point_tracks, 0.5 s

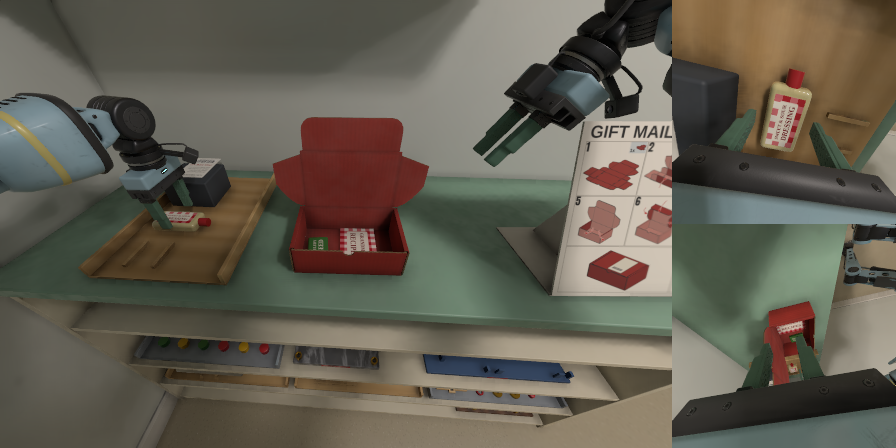R 251 -119 379, -50 65 57, -4 64 -77, 34. L -376 -29 543, 1 76 65, -6 65 -76, 76. Base. Camera 380, 0 -76 -65
0: (566.4, 77.1, 0.310)
1: (480.7, 144.7, 0.399)
2: (495.8, 157.8, 0.358)
10: (148.4, 163.6, 0.465)
11: (163.1, 224.0, 0.507)
12: (186.7, 199.3, 0.579)
base: (0.000, 0.000, 0.000)

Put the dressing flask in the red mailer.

0: (566.7, 77.1, 0.310)
1: (480.8, 144.7, 0.399)
2: (496.0, 157.8, 0.358)
10: (155.0, 175.0, 0.482)
11: (168.7, 232.5, 0.524)
12: (191.0, 207.4, 0.596)
